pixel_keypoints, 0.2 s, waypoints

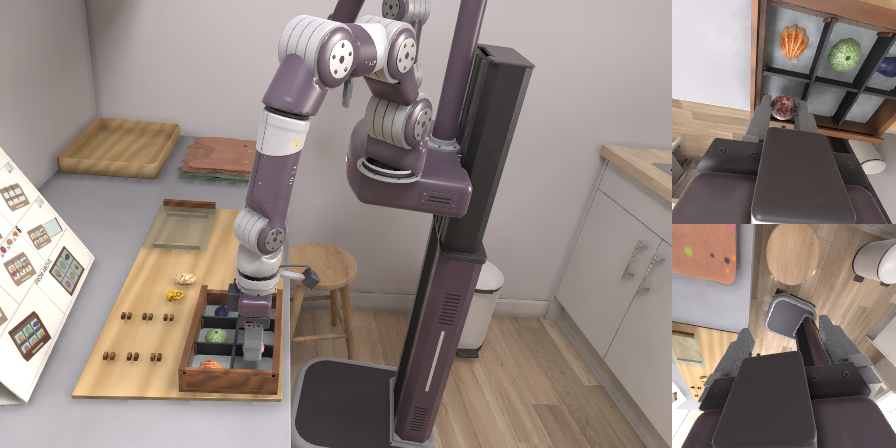R -16 -366 1537, -12 87 47, 87 -14 47, 94. L -142 207 872, -12 89 45, -7 -46 89, 35. Base. Camera 1488, 12 -87 -47

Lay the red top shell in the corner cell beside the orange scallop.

R499259500 L421592500418664497416693502 B500500500
